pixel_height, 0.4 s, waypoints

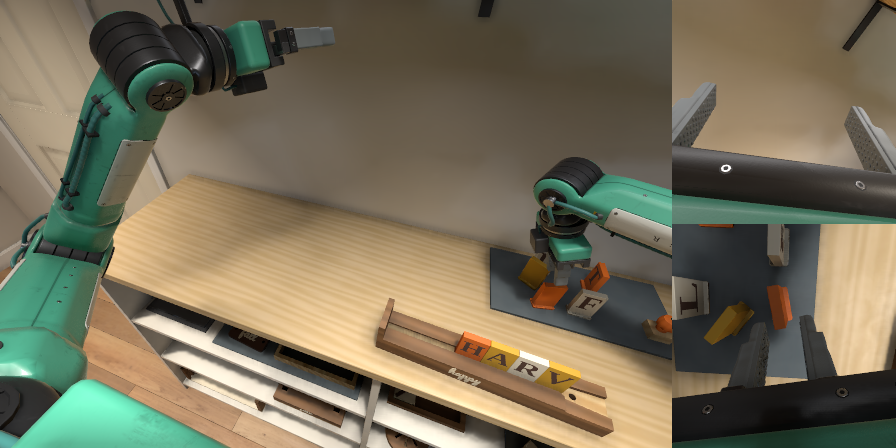R 434 468 388, 34 94 -6, -15 -1 -99, 27. L -57 99 495, 66 7 75, 73 -32 -61, 110. Base. Camera 592, 0 66 75, 100 0 0

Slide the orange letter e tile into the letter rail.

R555272116501500500500 L295047494500500500500 B500500500
